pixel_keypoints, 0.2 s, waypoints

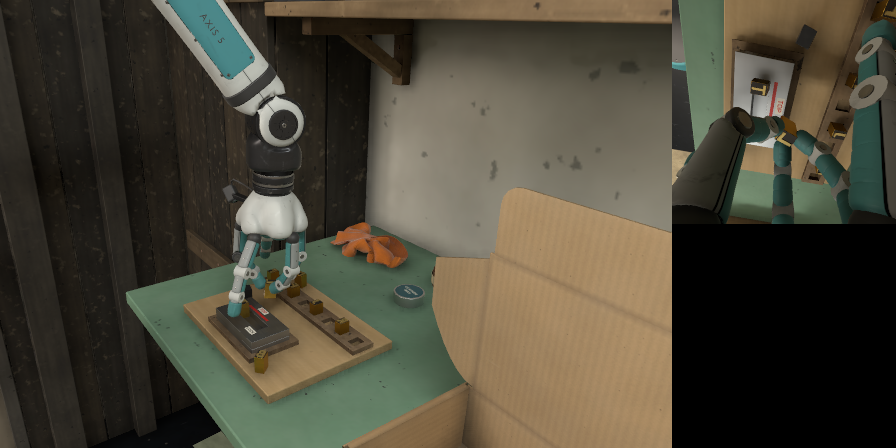R -102 90 823, -7 93 36, 99 11 -8, 12, tips 0 -13 145, 98 -32 141, 10 13 146, -9 9 144, -89 -29 145. Camera 478, 2 -93 -36

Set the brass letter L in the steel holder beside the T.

R418481488409591484423591493t500515491i502499498m488484488r509495495l500500500
